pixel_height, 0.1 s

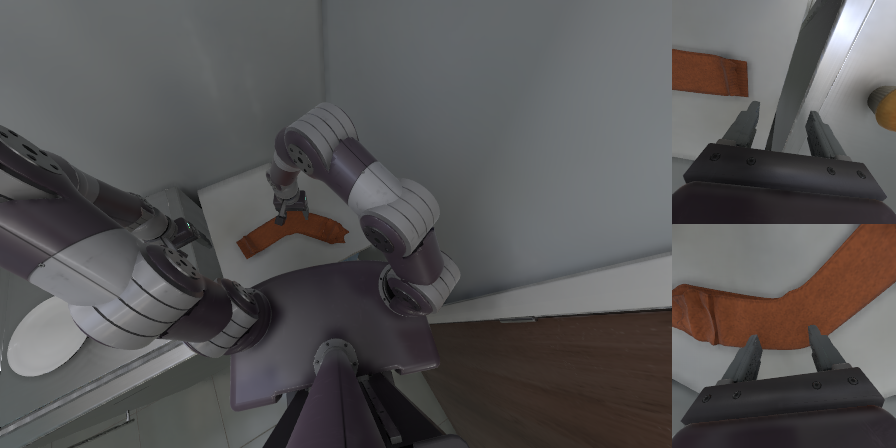R -141 700 365, 0 100 0, -100 0 0, 66. L -403 610 205, 1 100 -1, -83 0 -55, 66. Base. Camera 920, 0 90 43, 100 0 0

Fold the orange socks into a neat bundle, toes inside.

R295217195500499500500 L193249309 B500500500
